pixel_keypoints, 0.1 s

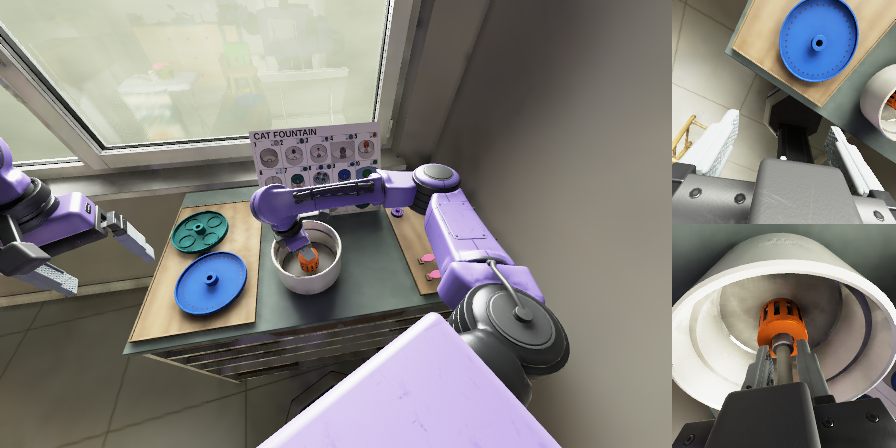R -79 74 627, 24 54 81, -40 -70 59, 28. L -358 69 352, 0 64 77, 84 -41 35, 94. Base. Head -32 50. Camera 612, 0 -64 -77

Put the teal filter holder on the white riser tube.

R453496471474542475468522476 L194488500 E500500
